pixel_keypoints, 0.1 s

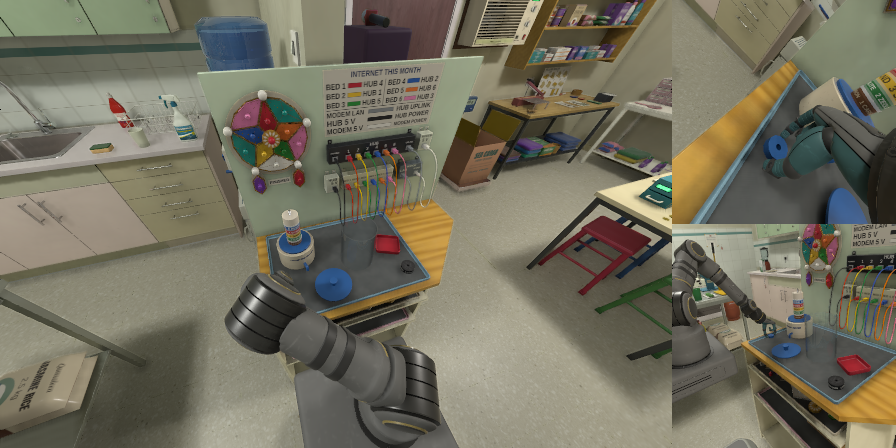R -197 237 824, 0 72 70, -25 -67 69, 24, tips 14 16 105, 13 67 106, 6 37 55. Base. Head -18 44. Camera 765, 0 -72 -69

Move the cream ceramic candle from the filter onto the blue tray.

R440566498446604493445585503t499496500i500499500m500499506 B500500500 E501500
